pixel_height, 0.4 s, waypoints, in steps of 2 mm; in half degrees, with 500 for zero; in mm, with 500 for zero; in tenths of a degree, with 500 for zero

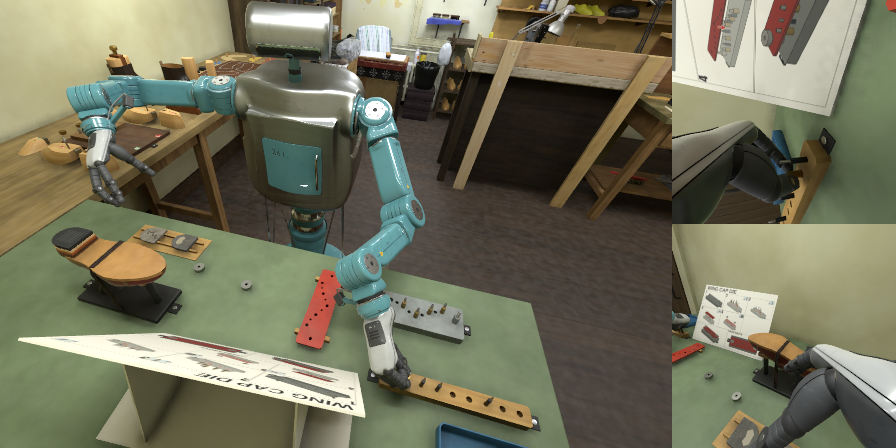R -458 433 598, 56 82 -10, -17 0 -99, 96, tips 15 -12 123, 21 106 124, 4 106 125. L 165 587 234, 65 74 -19, 17 10 98, 0, tips 15 -35 124, 16 -56 125, 7 -44 72. Base. Camera 1478, 4 66 75, 100 -6 0

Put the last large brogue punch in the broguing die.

R134184522t500500500i500500500 L406374450t501491498i501509498m500500496 B500500500
